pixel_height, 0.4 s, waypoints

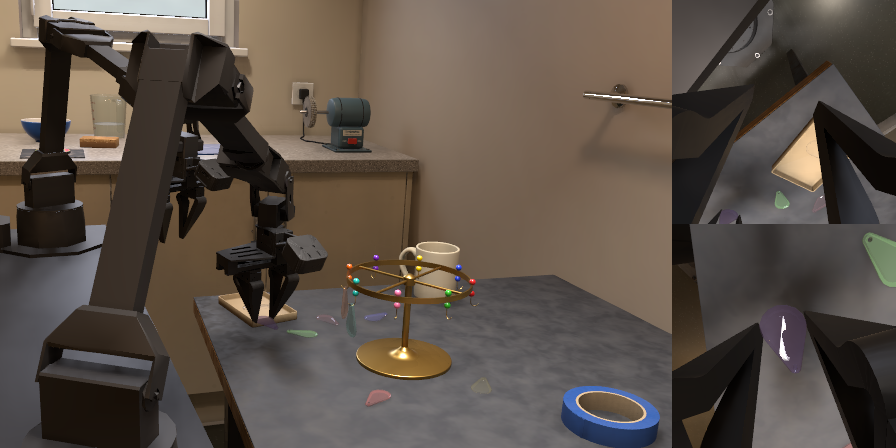R -88 380 1005, -3 100 5, 78 -1 62, 27. L -255 307 1162, -6 100 5, 60 -1 80, 38. Camera 436, 1 23 97, 100 -5 0

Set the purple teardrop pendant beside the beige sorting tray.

R254329021500512502499 L173234129500501500499
